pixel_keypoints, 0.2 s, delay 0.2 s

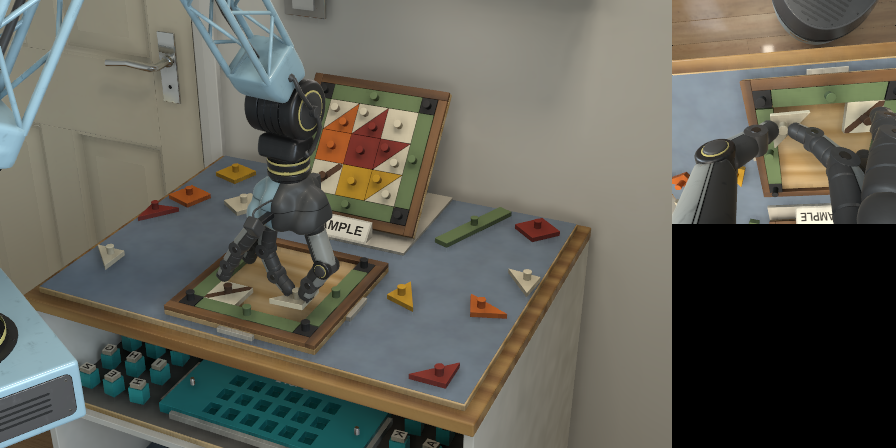R -58 87 1516, 3 88 47, -83 -24 50, 10, tips 0 -19 176, 30 109 169, 0 14 178, -30 109 169. Base. Camera 864, -2 -88 -47

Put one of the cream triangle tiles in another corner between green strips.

R454479502463591504452585501t500503499i500500500m500495499r500500500 B500500500
